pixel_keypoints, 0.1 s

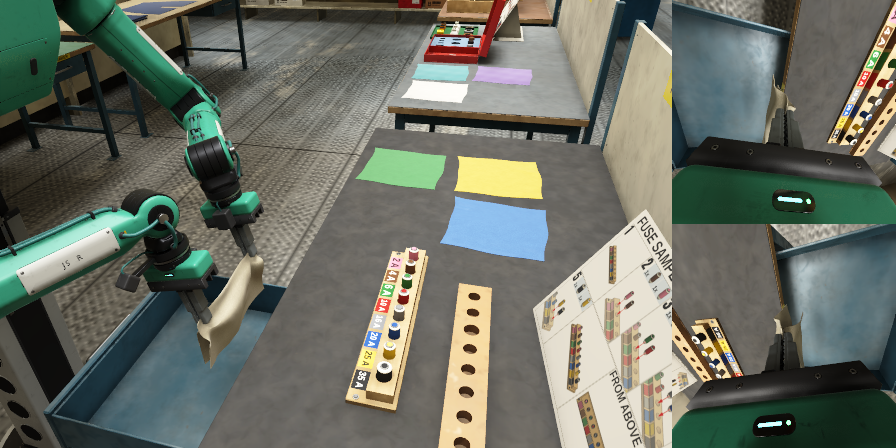R -233 160 889, 27 85 46, -93 10 37, 2. L -179 54 1051, 28 85 45, 92 -10 -38, 2. Base. Camera 1555, -3 -84 -54

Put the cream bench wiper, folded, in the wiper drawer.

R340568514373649514364650512 L392477511416551512410552509 B500500500
